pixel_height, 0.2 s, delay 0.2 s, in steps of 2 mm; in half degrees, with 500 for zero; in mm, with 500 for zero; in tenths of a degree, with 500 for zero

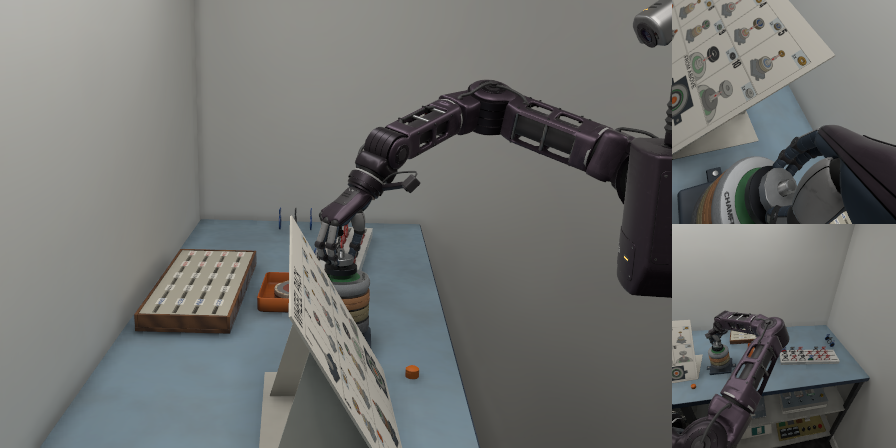R 19 428 1360, -1 100 0, -82 0 -58, 31, tips 6 18 104, 21 60 105, 5 63 105, -8 35 48, -18 35 43. Base. Camera 1492, 0 26 96, 100 -2 0

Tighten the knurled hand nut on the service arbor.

R342256532500514500485t515536484i497482494m499477491r500500500l500499500 B500500500
